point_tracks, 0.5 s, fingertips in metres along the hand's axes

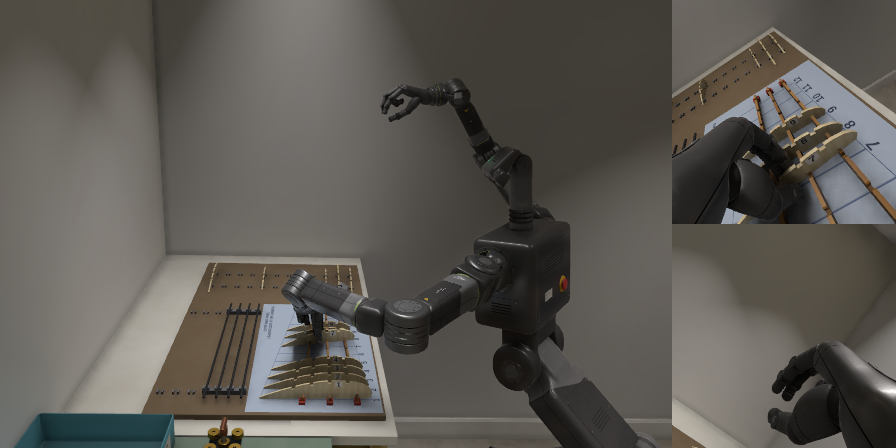R 159 -329 1769, -72 69 10, -67 -66 -34, 14, tips 15 32 125, 23 62 125, 7 61 125, -10 40 66, -22 40 59. L -46 297 1592, 14 93 34, 0 35 -94, 12, tips 17 -33 124, 19 -61 125, 5 -60 125, -10 -41 59, -22 -41 54. Base. Camera 820, 4 -95 -31
0: (417.7, 84.5, 1.758)
1: (391.9, 117.0, 1.775)
2: (384.5, 108.7, 1.764)
3 thumb: (0.015, 0.032, 0.125)
4 index: (0.023, 0.062, 0.125)
5 middle: (0.007, 0.061, 0.125)
6 ring: (-0.010, 0.040, 0.066)
7 little: (-0.022, 0.040, 0.059)
10: (311.4, 293.8, 1.551)
11: (317.9, 336.5, 1.577)
12: (318.2, 330.3, 1.607)
13 thumb: (0.017, -0.033, 0.124)
14 index: (0.019, -0.061, 0.125)
15 middle: (0.005, -0.060, 0.125)
16 ring: (-0.010, -0.041, 0.059)
17 little: (-0.022, -0.041, 0.054)
base: (0.000, 0.000, 0.000)

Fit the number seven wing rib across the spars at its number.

0: (417.5, 84.6, 1.758)
1: (391.7, 117.2, 1.776)
2: (384.3, 108.8, 1.764)
3 thumb: (0.015, 0.032, 0.124)
6 ring: (-0.010, 0.041, 0.065)
7 little: (-0.021, 0.040, 0.059)
10: (328.0, 287.6, 1.541)
11: (328.9, 330.9, 1.569)
12: (328.6, 324.3, 1.600)
13 thumb: (0.016, -0.033, 0.124)
14 index: (0.024, -0.061, 0.125)
15 middle: (0.006, -0.061, 0.125)
16 ring: (-0.010, -0.040, 0.065)
17 little: (-0.021, -0.039, 0.058)
